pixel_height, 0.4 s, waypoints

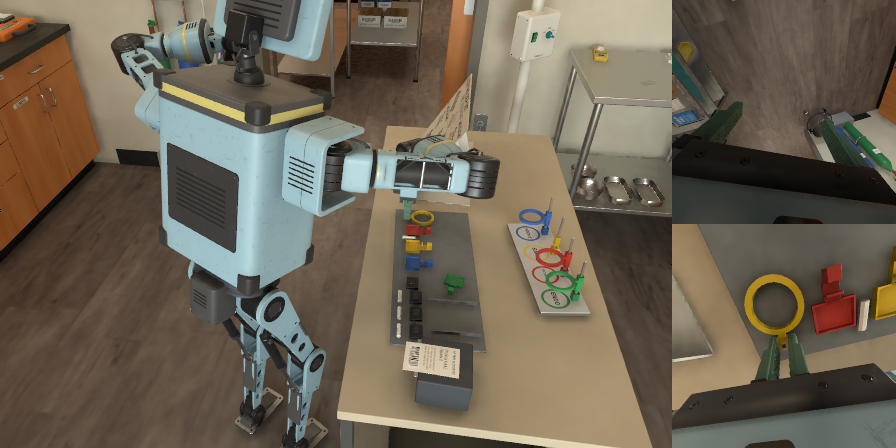R 205 970 1328, 0 100 -2, -16 -2 -99, 13. L -337 746 1686, -12 97 20, -80 -21 55, 110. Base. Camera 992, -1 60 80, 100 1 0

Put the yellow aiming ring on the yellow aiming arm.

R408207043500503500487 L235095245 B500500500
